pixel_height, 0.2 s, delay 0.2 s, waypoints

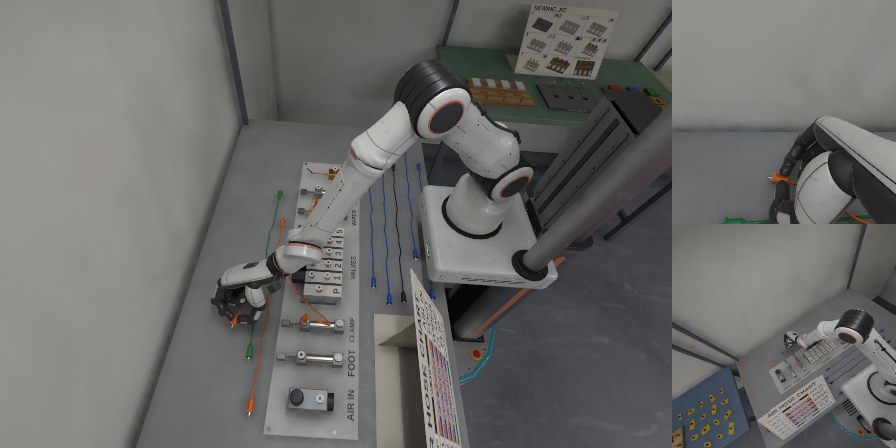R -212 873 324, -18 84 -51, -94 0 35, 0, tips 25 49 155, 27 77 156, 9 62 95, -14 58 85, -30 58 77. Base. Camera 903, 5 80 59, 100 -6 0

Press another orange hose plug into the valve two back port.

R238305099513487483501t502514494i502486492m500501495r499501495l500501496 B500500500
